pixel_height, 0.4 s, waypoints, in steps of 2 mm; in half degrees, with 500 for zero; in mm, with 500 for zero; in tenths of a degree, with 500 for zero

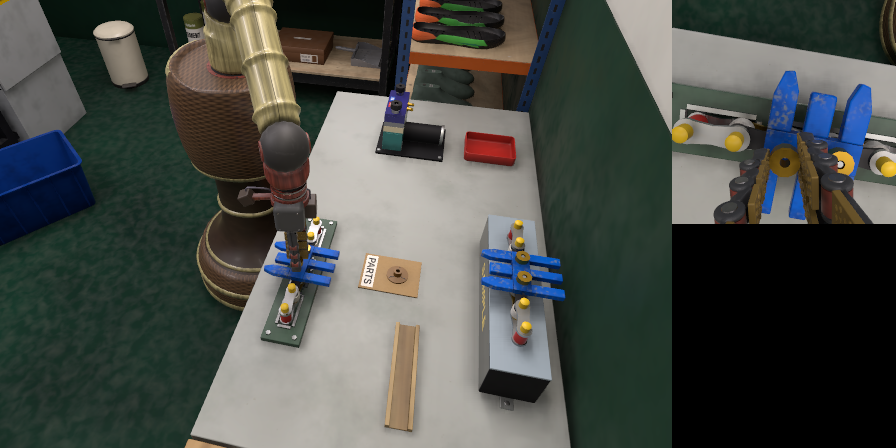R -83 727 613, 1 100 0, 1 0 100, 23. Base. Camera 1623, 0 72 70, 100 0 0

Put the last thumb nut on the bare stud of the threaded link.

R296258445500500500479 B500500500
